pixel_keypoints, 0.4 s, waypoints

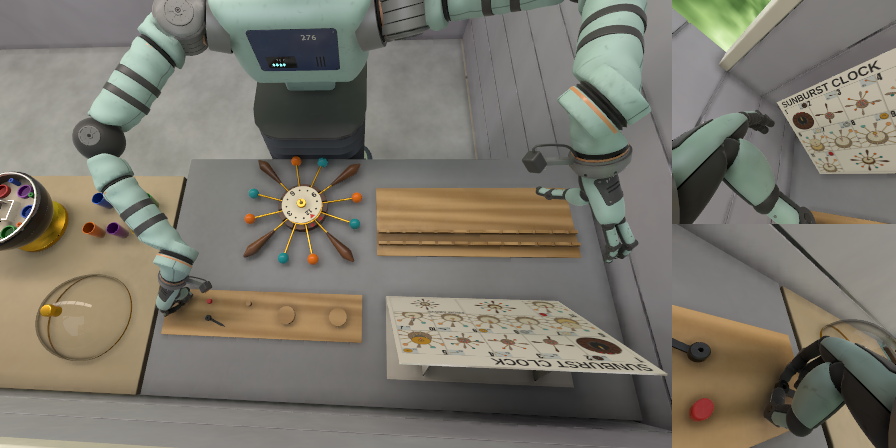R -401 208 880, 6 36 93, -73 66 -20, 3, tips 15 27 90, 16 49 91, 6 36 58. L 370 1 530, 6 35 93, -57 -75 32, 81, tips 13 28 92, 18 -107 92, 4 -108 93. Base. Camera 1619, -6 -35 -93

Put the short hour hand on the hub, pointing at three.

R320607497348614496344620498t501504498i501496498m500500497 L789449500t500500500i500500500m500500500 B500500500
